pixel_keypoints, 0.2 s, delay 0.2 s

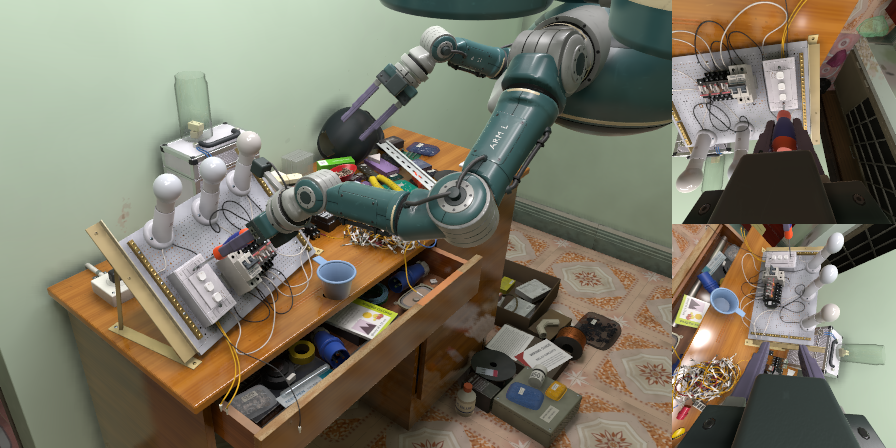R 40 -201 1272, -71 67 23, -69 -72 -2, 42. L -178 36 1065, -67 37 65, -50 42 -76, 25. Camera 909, 0 -86 -51

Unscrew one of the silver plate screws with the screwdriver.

R561290500 L438489504397538516396522490
